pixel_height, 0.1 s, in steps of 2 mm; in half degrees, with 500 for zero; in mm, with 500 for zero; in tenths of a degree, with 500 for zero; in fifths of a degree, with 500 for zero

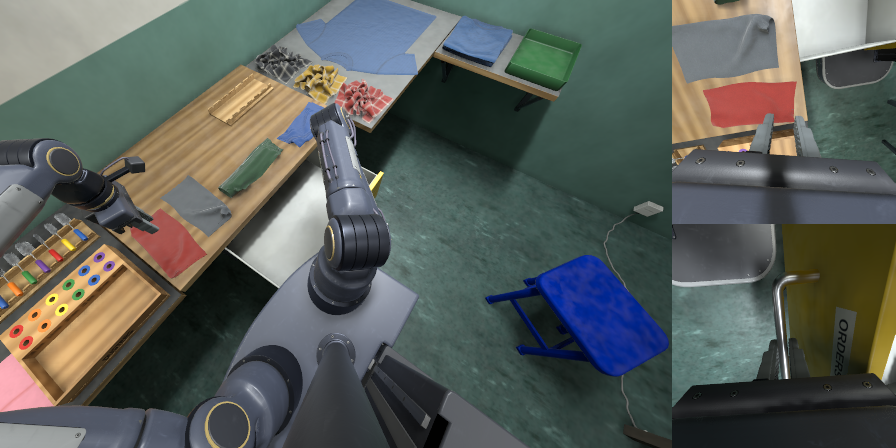R 58 823 282, -23 96 16, -80 -28 53, 12. L -448 502 223, 0 100 0, 64 0 -77, 26. Base. Head -55 66. Camera 1534, 0 91 41, 100 0 0

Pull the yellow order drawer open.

R351244355498501499488 L148223516 E501500
